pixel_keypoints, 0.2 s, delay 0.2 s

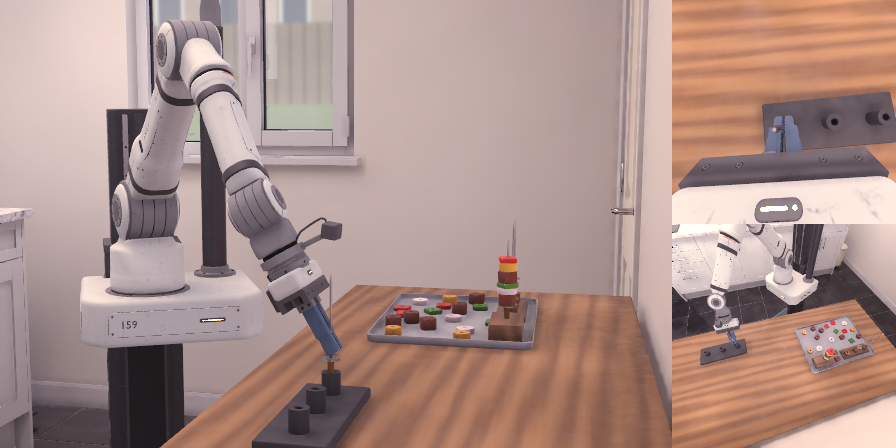R -7 174 1389, 48 88 -1, -25 13 -96, 3. Base. Camera 432, 0 -99 -12

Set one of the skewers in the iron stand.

R455573500500675509490688491 B500500500
